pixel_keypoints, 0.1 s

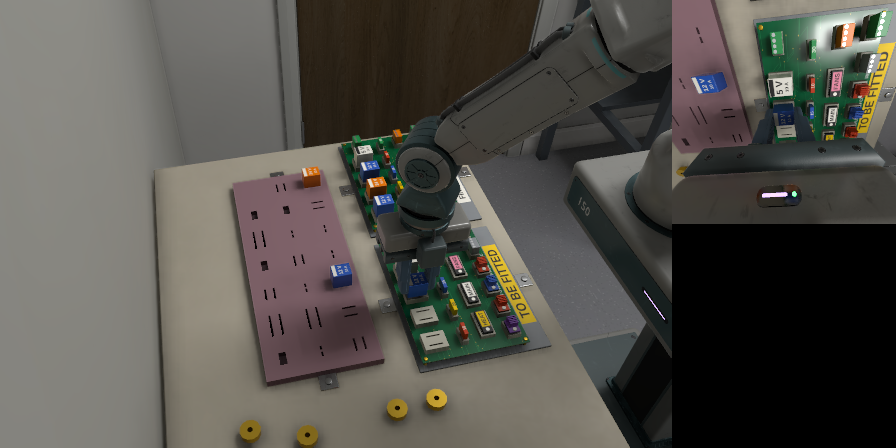R 112 79 898, 0 71 70, 98 -16 15, 27. Base. Camera 730, 0 -70 -71

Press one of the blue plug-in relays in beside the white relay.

R586499506572591509585587504 B500500500
